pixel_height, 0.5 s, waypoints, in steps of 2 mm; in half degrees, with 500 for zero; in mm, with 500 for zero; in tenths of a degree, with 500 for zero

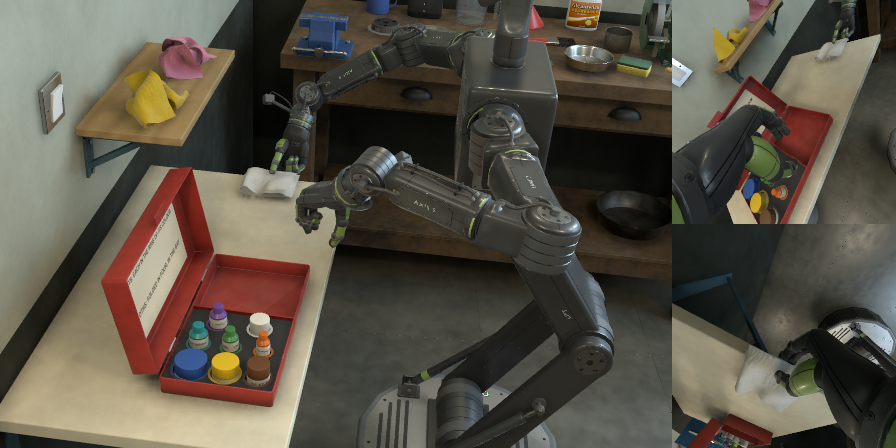R -101 1120 2004, -34 17 -92, 0 98 18, 2, tips 16 40 123, 23 57 124, 6 57 124, -10 40 59, -21 40 54. L 19 911 1416, -7 100 7, 71 10 -70, 40, tips 15 -19 124, 24 -74 125, 6 -75 125, -10 -40 66, -22 -39 60. Base. Camera 1965, 3 53 85, 100 -5 0

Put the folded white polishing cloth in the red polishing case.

R272169426503500501498t501509497i499495498m500496499r499502497l500501498 L322232527t500500500i500501500m500501500r500500500l500500500 B500500500
